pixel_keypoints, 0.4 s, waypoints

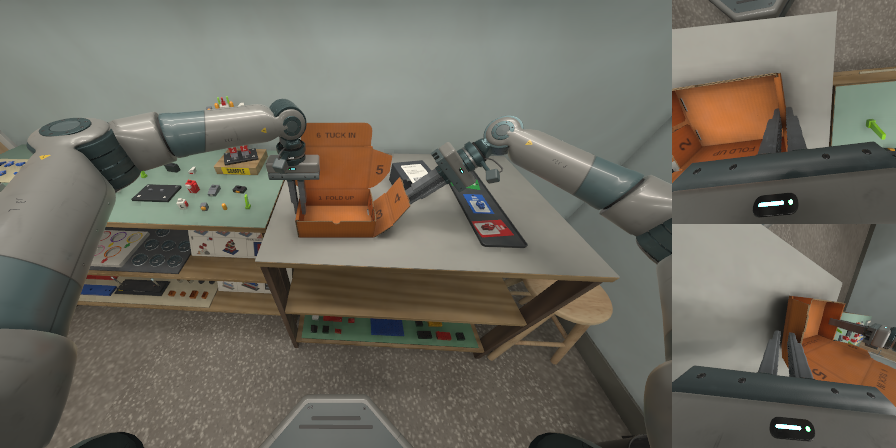R 204 -73 648, -70 50 51, -71 -50 -50, 14. L -107 -45 673, 0 71 71, -100 0 0, 9. Base. Head 0 45. Camera 497, 0 -71 -71

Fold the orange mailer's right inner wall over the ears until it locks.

R574425507547474522532455497 L459425501460476501467476501 B500499500
